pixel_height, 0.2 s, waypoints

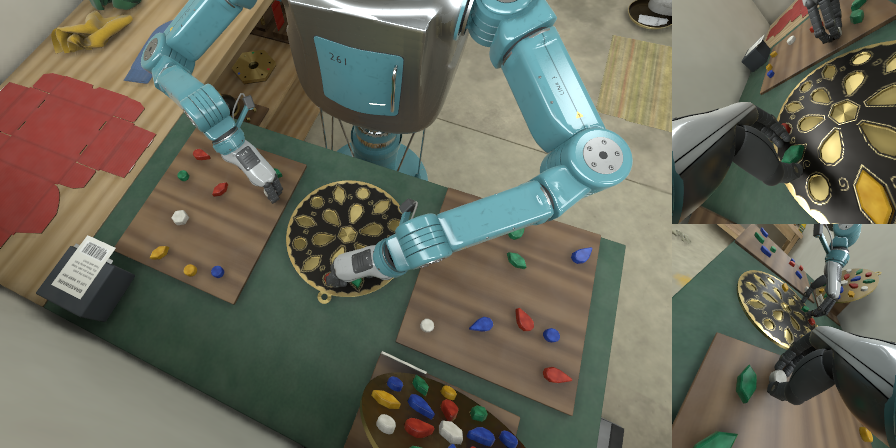R -204 705 394, 0 100 0, 66 0 -75, 19, tips 15 28 124, 21 61 125, 4 62 125. L -12 705 188, 0 100 0, 99 0 12, 38, tips 15 -20 124, 21 -72 125, 4 -74 125. Base. Camera 732, -7 92 39, 100 7 0

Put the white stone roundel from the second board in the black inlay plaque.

R268186035501500499485t500508498i500497499m500498499 L358274048500500500498t501498500i500501500m500502500 B500500500
